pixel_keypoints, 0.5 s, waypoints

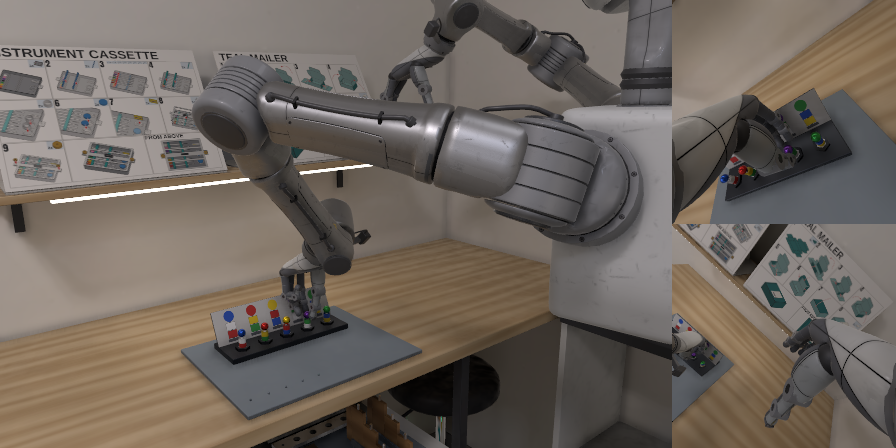R 152 -229 1161, 3 97 23, -73 -14 67, 104, tips 9 -10 133, 25 112 135, 7 113 135, -11 113 131. L -60 180 1146, 4 97 23, 68 15 -72, 19, tips 16 -33 135, 26 -68 135, 7 -68 135, -11 -43 71. Base. Camera 497, -2 -97 -23

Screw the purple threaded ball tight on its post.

R570250500595338500547338500t500500500 L468545501478625517462628485t500500499i500500500m500500500r500500500 B501500500
